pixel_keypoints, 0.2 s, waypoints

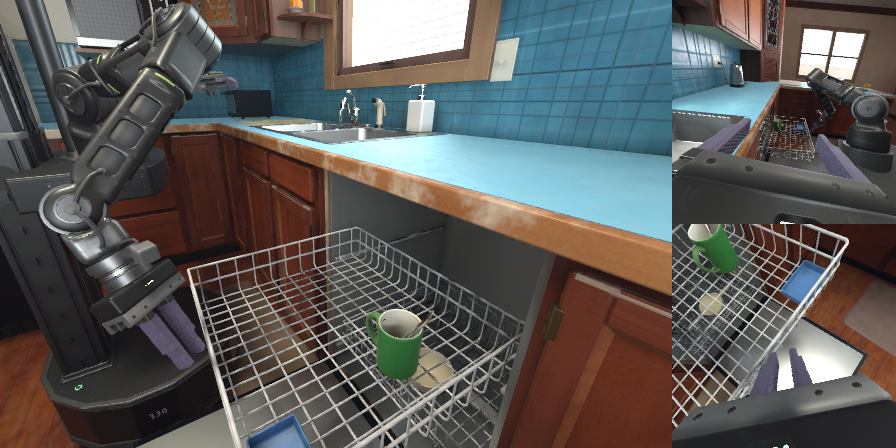R -234 205 476, 45 85 26, -18 38 -91, 20. L -407 -472 1029, 54 47 -70, -84 33 -43, 110. Camera 1031, -1 -92 -38

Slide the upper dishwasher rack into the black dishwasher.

R323595522375669520360697522 L373287500
